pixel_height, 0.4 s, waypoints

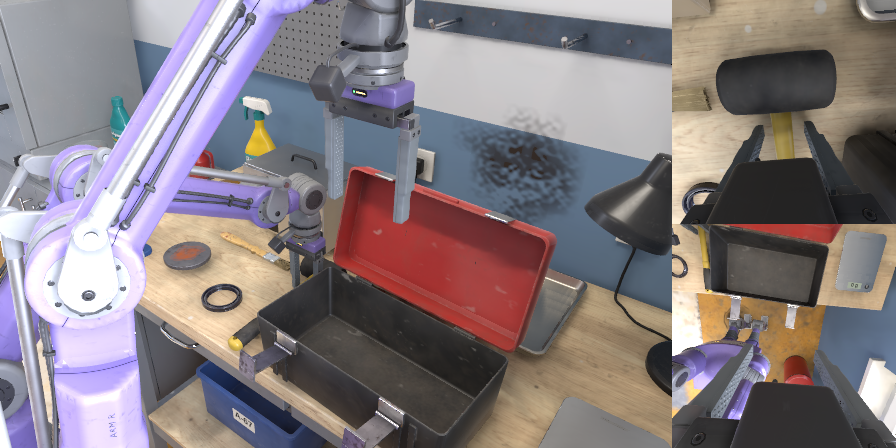R 37 292 548, 0 100 0, 79 0 -62, 80. L -63 748 980, 0 100 0, 79 0 -61, 52. Camera 767, 0 51 86, 100 0 0

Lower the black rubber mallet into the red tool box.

R366198475 L306287019499500500460
